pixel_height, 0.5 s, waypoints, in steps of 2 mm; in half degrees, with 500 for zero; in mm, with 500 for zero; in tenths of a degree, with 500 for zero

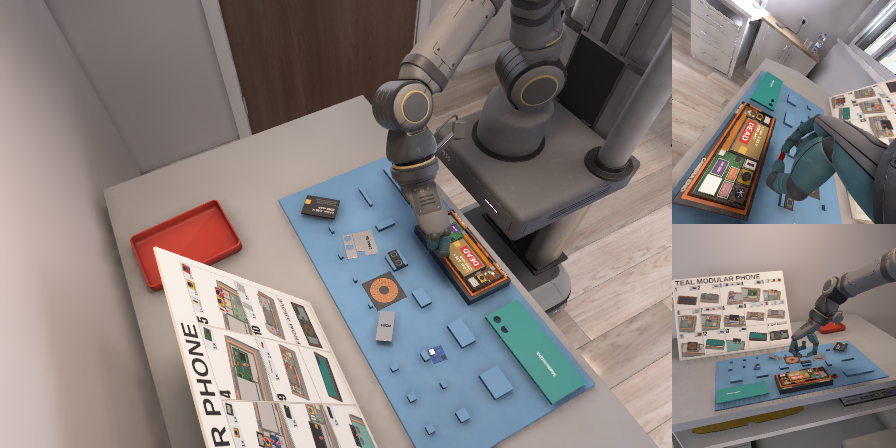R 125 607 403, 13 99 9, 17 6 -98, 6, tips 15 25 90, 15 51 91, 6 38 54. Base. Camera 1490, -3 81 59, 100 4 0

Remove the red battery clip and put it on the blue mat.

R415258426507548504494t501504498i501495498m500500500 B500500500
